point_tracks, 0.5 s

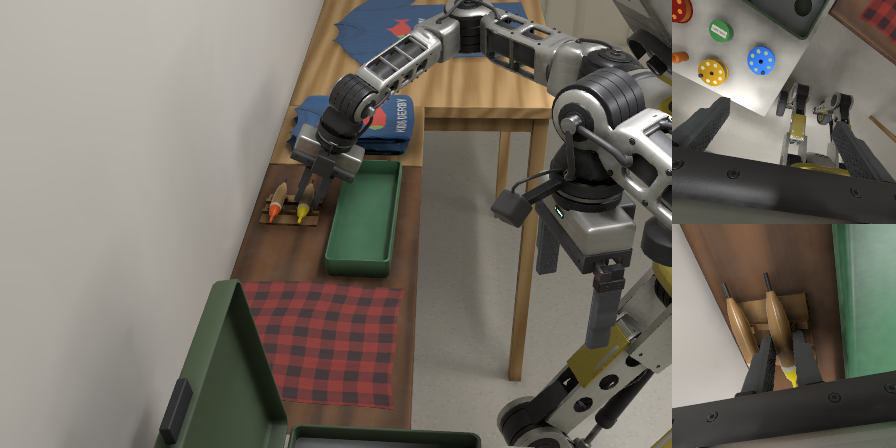R -49 -46 1470, -36 74 57, 92 38 9, 20. L 236 73 857, 4 83 56, -20 -54 82, 110. Camera 808, -4 -83 -56
0: (331.9, 141.2, 1.401)
1: (296.2, 191.9, 1.468)
2: (317.5, 200.7, 1.471)
10: (584.5, 194.8, 0.791)
11: (544.2, 258.8, 0.911)
12: (599.3, 338.0, 0.804)

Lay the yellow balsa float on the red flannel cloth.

0: (331.7, 131.2, 1.389)
1: (297.0, 183.3, 1.456)
2: (315.9, 191.1, 1.459)
10: (584.6, 194.8, 0.791)
11: (544.4, 258.8, 0.911)
12: (599.4, 338.0, 0.804)
